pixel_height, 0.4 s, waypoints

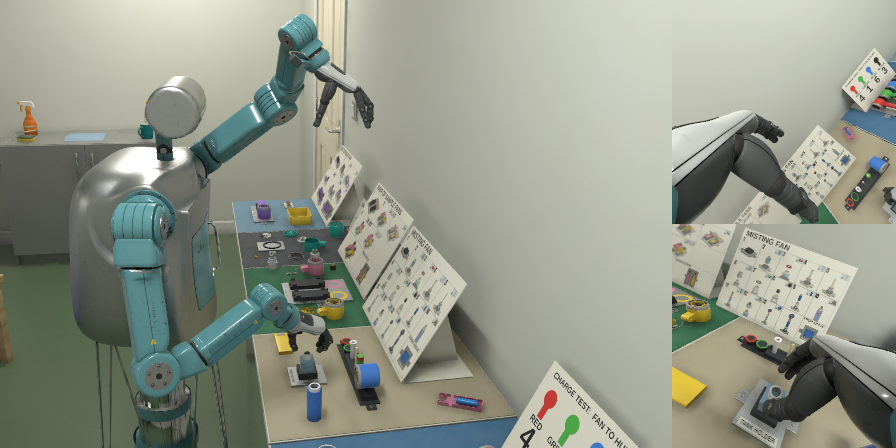R -55 829 1424, -8 92 38, 98 0 21, 44, tips 15 17 125, 21 77 126, 4 76 126. L 21 284 1501, 0 100 0, -100 0 0, 96, tips 15 12 123, 21 -106 124, 4 -106 125. Base. Camera 920, 1 34 94, 100 -2 0

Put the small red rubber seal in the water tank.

R306340105455499490501t500499500i500500500m500500500
